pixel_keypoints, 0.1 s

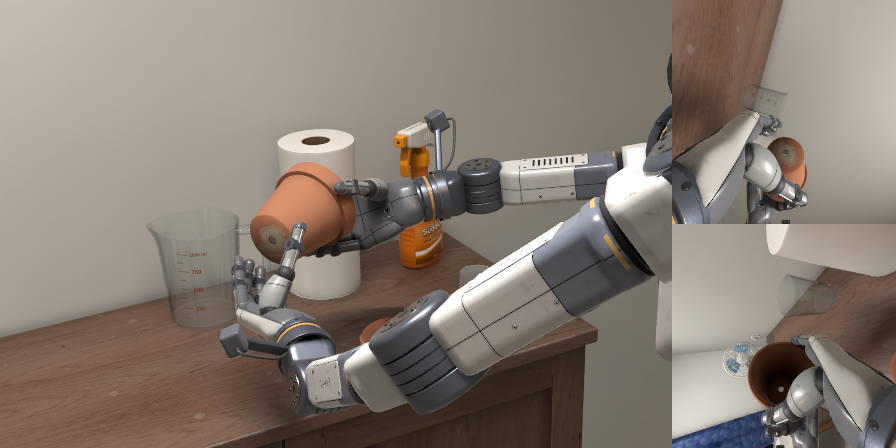R -25 -25 1409, -76 0 -65, -61 37 71, 96, tips 15 -8 123, 22 116 118, 3 110 124, -13 105 121, -28 103 103. L -79 30 1332, 6 -88 48, 60 -35 -71, 96, tips 15 13 123, 21 -108 123, 4 -108 125, -12 -108 121, -28 -104 103. Camera 1534, -5 -92 -38

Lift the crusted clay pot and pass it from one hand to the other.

R548469499506443501454493498t498530501i497472508m503477502r500496501l500500500 L419691491457525491402574491t500500500i500502501m500501500r500500500l500499500
